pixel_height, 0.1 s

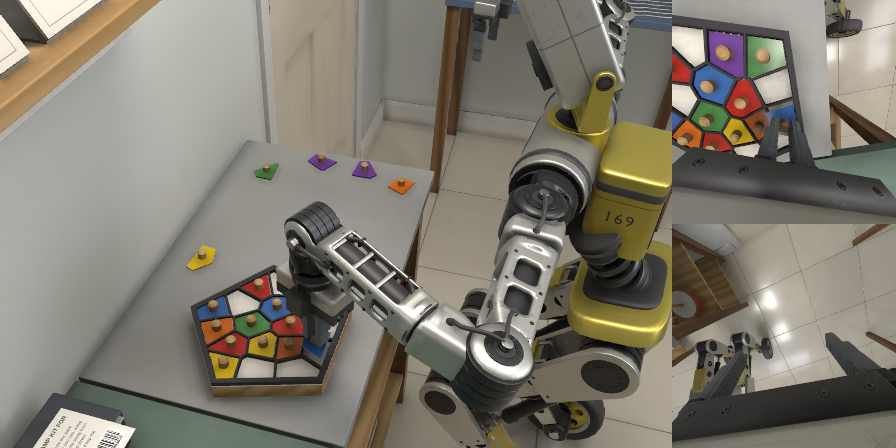R 347 748 1541, 0 100 0, 44 0 90, 110. L -31 828 728, 0 100 0, 75 0 -66, 15. Base. Camera 901, 0 64 77, 100 0 0

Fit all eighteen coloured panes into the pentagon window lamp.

R484044152 L315337061500500500486
